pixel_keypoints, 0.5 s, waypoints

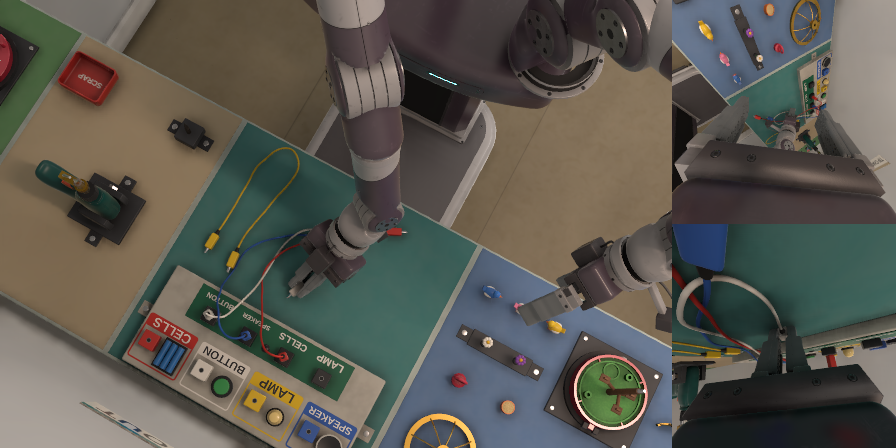R -57 102 1376, -55 58 61, 63 76 -16, 12. L 296 103 1131, -54 38 75, -68 33 -66, 94. Base. Camera 1385, 1 -21 -98

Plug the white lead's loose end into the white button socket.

R500528477457582478465596479 L780565500689633501731588500 B500500500
